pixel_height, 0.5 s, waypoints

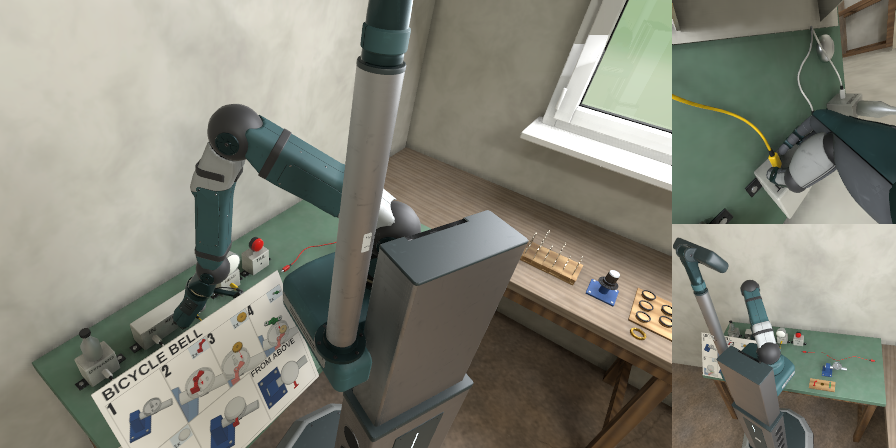R -305 915 752, -16 77 62, -56 45 -70, 13, tips 15 27 124, 15 67 125, 7 44 67. Camera 953, 5 61 79, 100 -9 0

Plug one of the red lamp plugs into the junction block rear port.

R192311049499501501499t500500500i499499500m499500506
